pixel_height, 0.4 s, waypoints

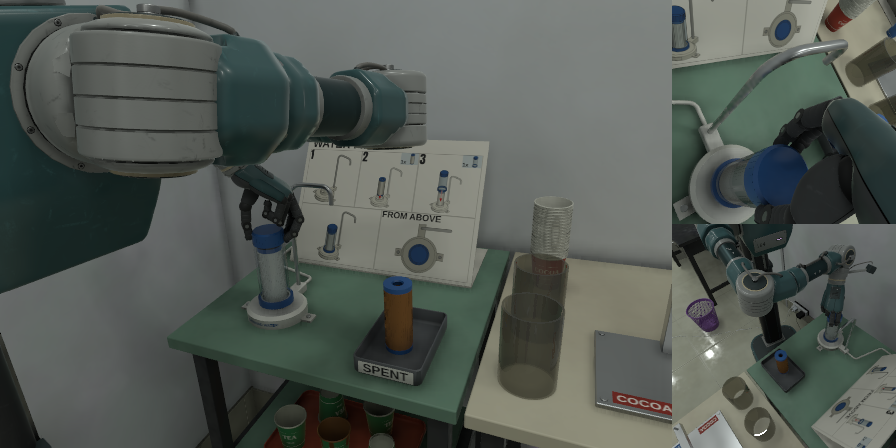R -144 333 824, -14 99 -2, 98 14 17, 50, tips 15 11 125, 24 77 125, 6 77 125, -10 43 56, -22 42 51. Camera 499, -3 37 93, 100 7 0

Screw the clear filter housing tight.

R268232167499542500485t501535491i498481496m499481495r500499501l500500500
